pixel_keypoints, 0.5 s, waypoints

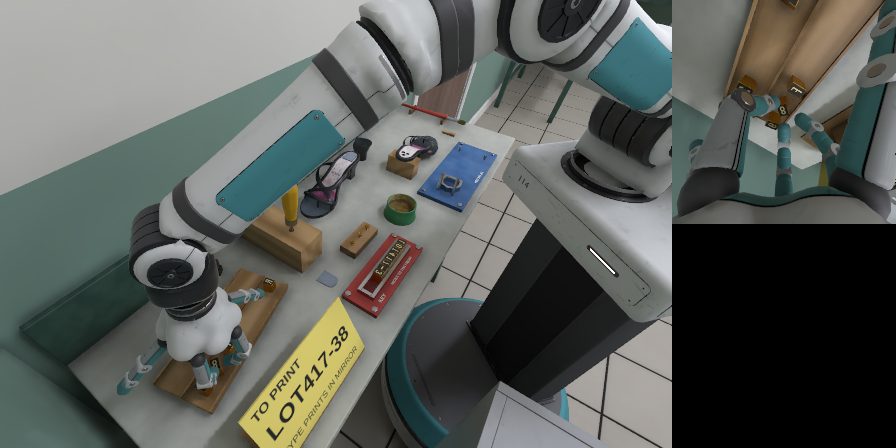R -188 203 524, -7 72 69, 71 52 -47, 28, tips 0 -22 147, 113 -37 129, 13 17 147, -13 18 146, -112 -37 129. Base. Camera 1379, 4 -71 -71

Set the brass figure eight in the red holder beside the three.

R367645532374689524389719529t500499500i500501500m500500500r499501500l501500500 B500500500
